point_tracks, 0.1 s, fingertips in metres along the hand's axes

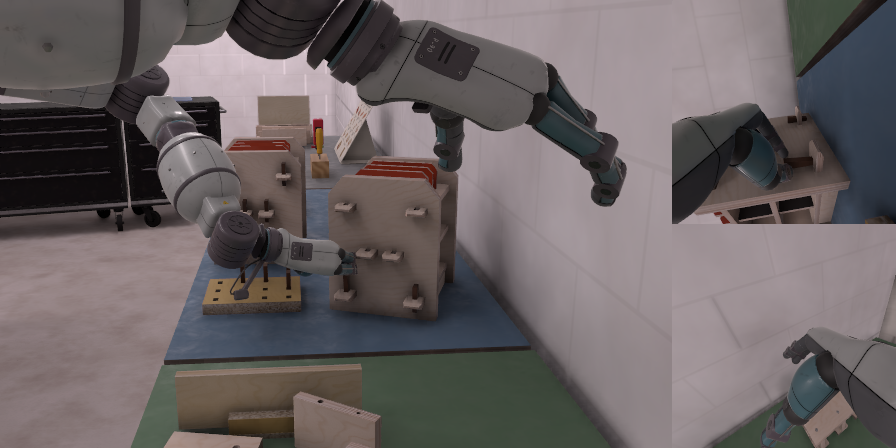R 160 -51 592, 45 54 71, 77 16 -61, 119, tips 21 -14 152, 34 129 154, 9 130 155. L 14 91 1408, 47 20 86, -88 3 47, 4, tips 20 -41 153, 24 -76 155, 9 -55 82. Base. Camera 565, -1 -96 -26
0: (479.1, 65.3, 0.507)
1: (450.3, 155.7, 0.635)
2: (602.8, 173.5, 0.549)
3 thumb: (0.021, -0.014, 0.152)
4 index: (0.034, 0.129, 0.154)
5 middle: (0.009, 0.130, 0.155)
10: (312.7, 258.4, 1.305)
11: (336.6, 267.6, 1.414)
12: (346.9, 267.6, 1.403)
13 thumb: (0.020, -0.041, 0.153)
14 index: (0.024, -0.076, 0.155)
15 middle: (0.009, -0.055, 0.082)
base: (0.000, 0.000, 0.000)

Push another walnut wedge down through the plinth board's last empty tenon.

0: (479.2, 65.2, 0.507)
1: (450.4, 155.7, 0.635)
2: (602.9, 173.4, 0.549)
4 index: (0.034, 0.130, 0.154)
10: (308.7, 253.7, 1.306)
11: (336.0, 264.4, 1.412)
12: (346.1, 264.5, 1.399)
13 thumb: (0.021, -0.041, 0.153)
14 index: (0.023, -0.075, 0.155)
15 middle: (0.009, -0.055, 0.089)
